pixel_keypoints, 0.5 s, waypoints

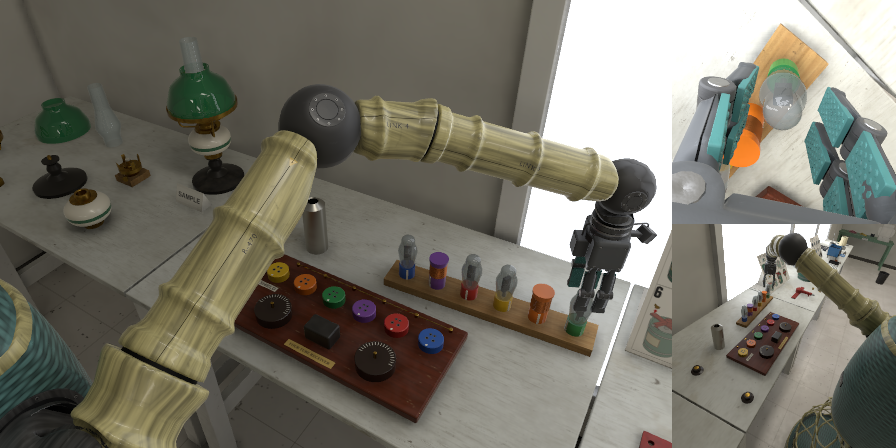R 455 122 982, 4 78 62, -16 62 -77, 50. Camera 852, -5 -78 -62

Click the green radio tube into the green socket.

R761550525740602521747640526
